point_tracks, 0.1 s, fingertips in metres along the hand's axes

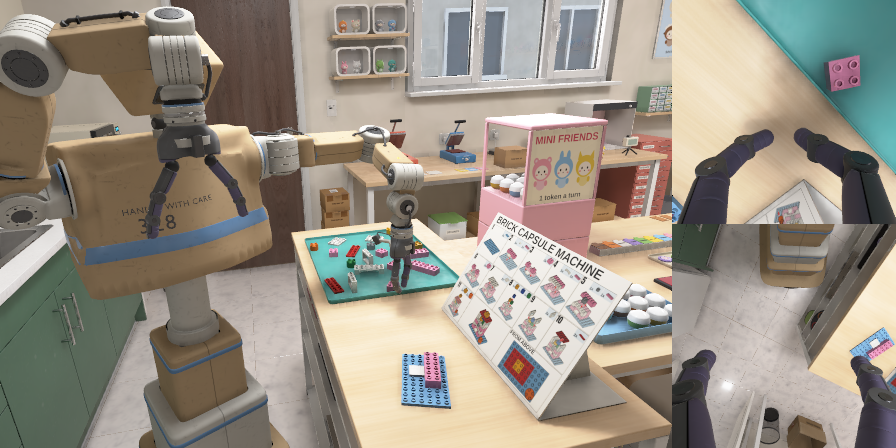R -216 -9 697, 4 94 33, 79 -23 57, 126, tips 0 -74 146, 0 74 147. L 181 170 1214, 4 95 32, 51 -30 81, 19, tips 0 18 146, 0 -18 147. Base. Camera 629, -4 -94 -33
0: (187.8, 141.5, 0.658)
1: (152.0, 228.3, 0.655)
2: (241.0, 207.6, 0.738)
3 thumb: (0.000, -0.074, 0.146)
4 index: (0.000, 0.074, 0.147)
10: (400.7, 244.1, 1.176)
11: (403.0, 281.5, 1.230)
12: (397.6, 287.3, 1.199)
13 thumb: (0.000, 0.018, 0.146)
14 index: (0.000, -0.018, 0.147)
base: (0.000, 0.000, 0.000)

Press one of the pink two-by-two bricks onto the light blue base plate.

0: (187.6, 141.7, 0.657)
1: (151.8, 228.5, 0.655)
2: (240.9, 207.8, 0.738)
10: (398.5, 235.8, 1.231)
11: (401.5, 271.9, 1.286)
12: (395.0, 276.9, 1.256)
